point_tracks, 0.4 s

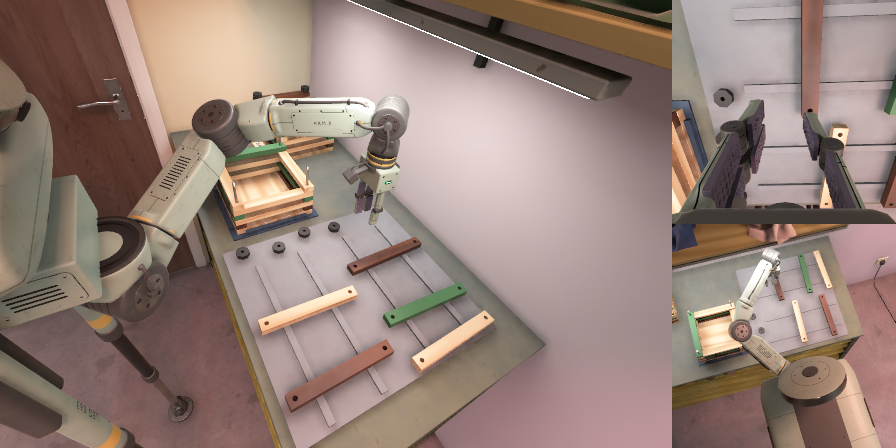R 81 -30 768, -10 71 69, 45 65 -60, 38. Base. Camera 674, 10 -72 -69
0: (376.9, 170.7, 0.685)
1: (361.5, 203.6, 0.786)
2: (373.5, 218.3, 0.751)
base: (0.000, 0.000, 0.000)

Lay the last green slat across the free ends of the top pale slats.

0: (408.1, 205.3, 0.673)
1: (388.7, 234.5, 0.773)
2: (402.1, 250.8, 0.738)
